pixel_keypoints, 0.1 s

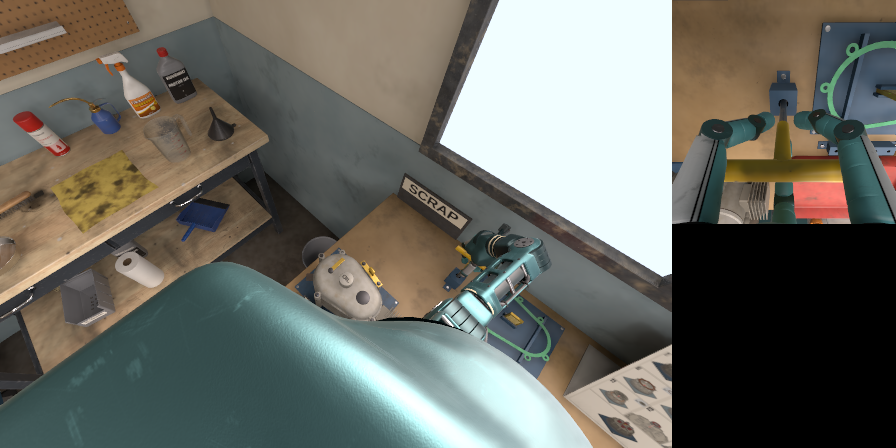R 400 128 824, 0 51 86, 25 83 -50, 25, tips 0 -20 153, 18 11 152, -18 11 152. Base. Camera 900, 0 -52 -86

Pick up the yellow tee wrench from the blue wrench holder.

R649537504628558497631568511t500513494i482490491m518490491 B500500500
